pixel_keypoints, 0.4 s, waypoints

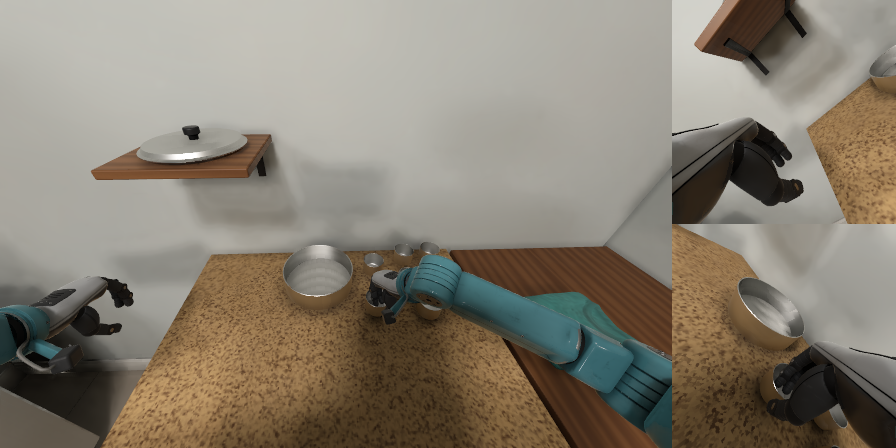R 112 201 576, 0 82 58, -37 -53 76, 19, tips 15 30 124, 21 63 126, 4 64 125. L -406 168 440, -5 60 79, 17 79 -59, 31, tips 15 -24 124, 21 -70 126, 4 -70 125. Base. Head -3 35. Camera 1325, 0 -81 -58

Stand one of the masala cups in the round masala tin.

R550572506548631510541616500t500503500i500497500m500497500 L229596500280651504288614496i500501500m500501500 E500500
